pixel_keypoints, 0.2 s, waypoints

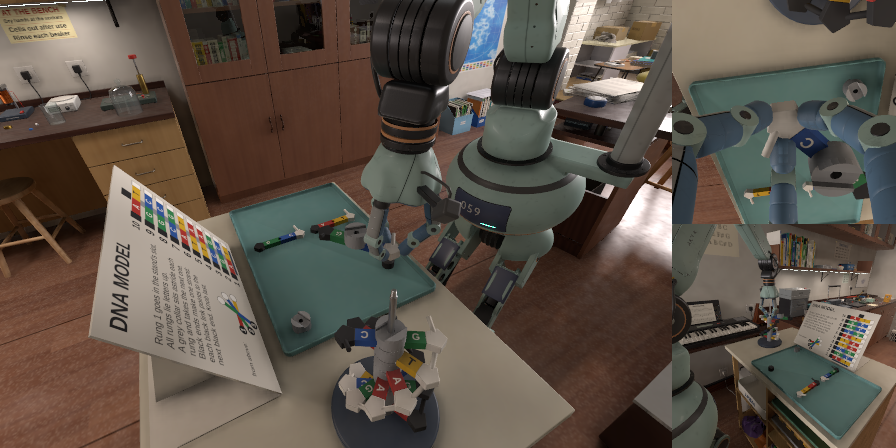R 78 29 452, -1 80 60, -98 -12 14, 18, tips 0 -17 146, 15 10 147, -15 8 146. Base. Camera 520, -5 -80 -60

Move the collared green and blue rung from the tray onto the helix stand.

R584395366578527395560531372t500511495i482489490m514494493 B500500500
